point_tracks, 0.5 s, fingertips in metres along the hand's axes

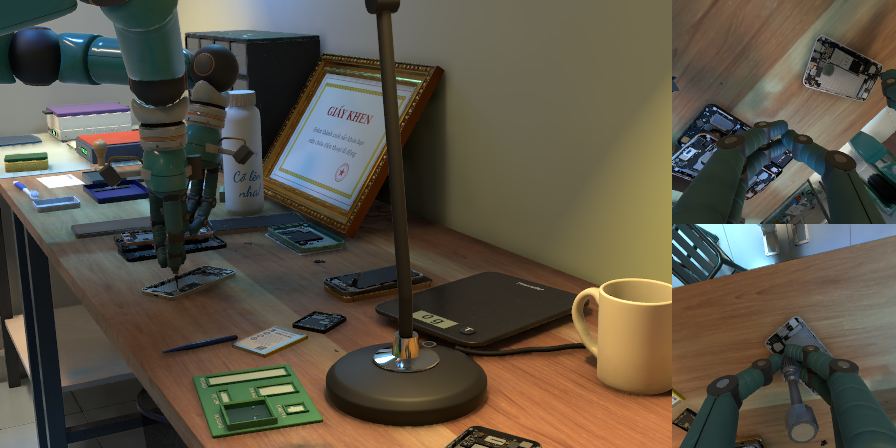R -216 43 1226, 3 97 25, -31 -23 92, 3, tips 0 -9 145, 12 9 146, -12 13 145. L -223 -1 1384, -18 98 1, -34 -5 -94, 0, tips 0 6 145, 12 -4 146, -12 -3 146. Base. Camera 391, -2 -97 -25
0: (164.7, 166.5, 1.195)
1: (173.3, 258.0, 1.215)
2: (170.7, 253.4, 1.236)
3 thumb: (0.000, -0.009, 0.145)
4 index: (0.012, 0.009, 0.146)
5 middle: (-0.012, 0.013, 0.145)
10: (199.8, 143.5, 1.383)
11: (182.0, 222.3, 1.375)
12: (188.6, 223.0, 1.393)
13 thumb: (0.000, 0.006, 0.145)
14 index: (0.012, -0.004, 0.146)
15 middle: (-0.012, -0.003, 0.146)
base: (0.000, 0.000, 0.000)

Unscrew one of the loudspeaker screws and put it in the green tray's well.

0: (166.1, 168.1, 1.194)
1: (178.8, 258.4, 1.219)
2: (167.7, 256.4, 1.230)
3 thumb: (0.000, 0.011, 0.134)
4 index: (0.012, -0.001, 0.142)
5 middle: (-0.012, -0.009, 0.135)
10: (199.8, 143.7, 1.383)
11: (182.0, 222.5, 1.375)
12: (188.6, 223.2, 1.393)
13 thumb: (0.000, 0.004, 0.144)
14 index: (0.012, -0.002, 0.145)
15 middle: (-0.012, -0.002, 0.146)
